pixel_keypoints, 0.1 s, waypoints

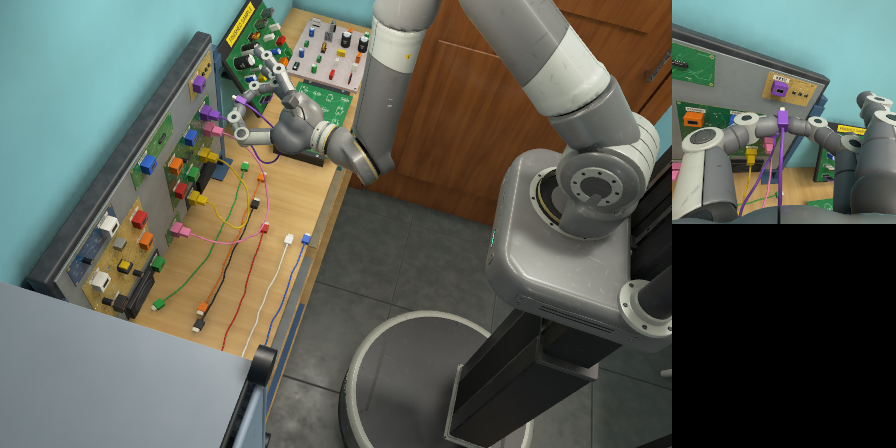R -185 -237 1068, -87 -42 26, 48 -83 27, 5, tips 0 -17 157, 30 97 175, 0 11 159, -30 96 175. Base. Camera 1946, 11 -55 -83

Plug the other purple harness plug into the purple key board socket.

R454352501399315495404302486t500520487i500498501m500468476r500498501
